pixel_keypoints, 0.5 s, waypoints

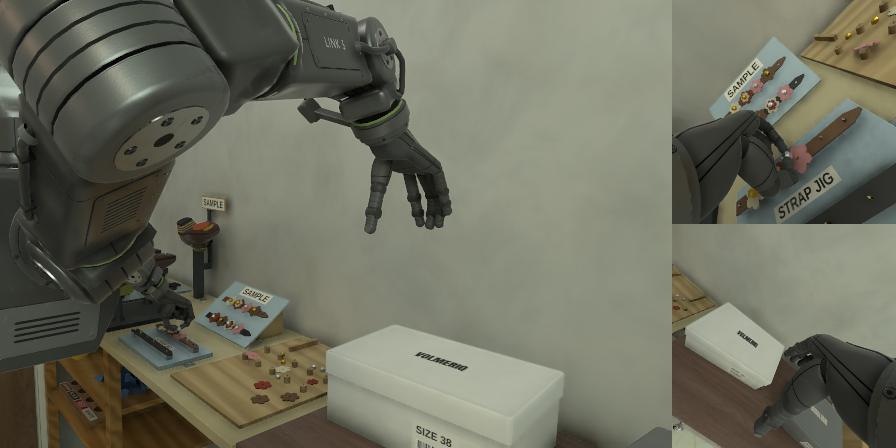R 76 -2 619, -3 99 13, 73 -7 68, 81, tips 13 -10 103, 18 89 104, 3 90 105, -11 90 102, -24 88 86. L -405 273 1316, -2 99 14, -74 8 -67, 3, tips 15 -27 90, 15 -46 92, 6 -38 52, -8 -34 48, -18 -33 43. Base. Camera 494, 2 -99 -13

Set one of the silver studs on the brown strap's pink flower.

R565347500533501500586492500 L342598497342665502348662498t500494497i501507496m500500501r500500500l500500500 B500500500
